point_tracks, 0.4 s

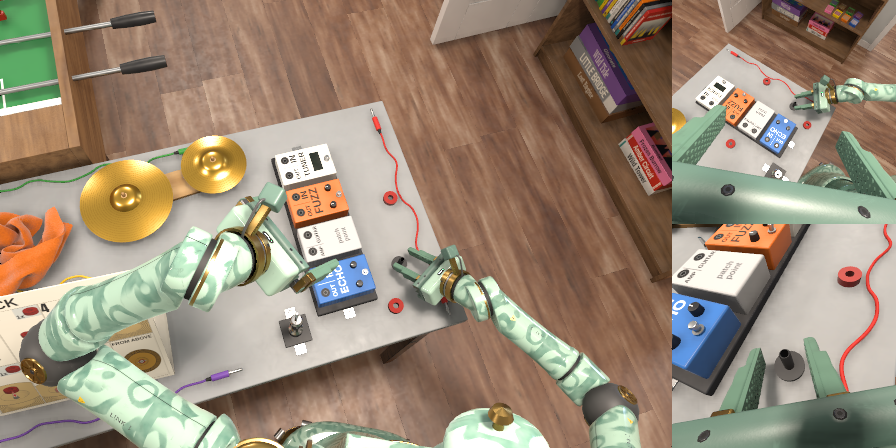R 156 81 1226, -64 -32 70, 67 -67 32, 40. L -47 14 771, 47 -16 87, 63 75 -20, 110. Base. Camera 1204, 8 -37 -93
0: (447.9, 280.6, 1.142)
1: (396.8, 268.8, 1.216)
2: (413.9, 250.2, 1.235)
10: (249.3, 251.0, 0.667)
11: (330.6, 268.7, 0.758)
12: (273.0, 198.8, 0.784)
base: (0.000, 0.000, 0.000)

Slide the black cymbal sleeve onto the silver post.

0: (441.0, 280.2, 1.164)
1: (391.3, 268.6, 1.238)
2: (408.2, 250.4, 1.257)
10: (249.5, 251.1, 0.667)
11: (330.8, 268.8, 0.758)
12: (273.2, 198.8, 0.784)
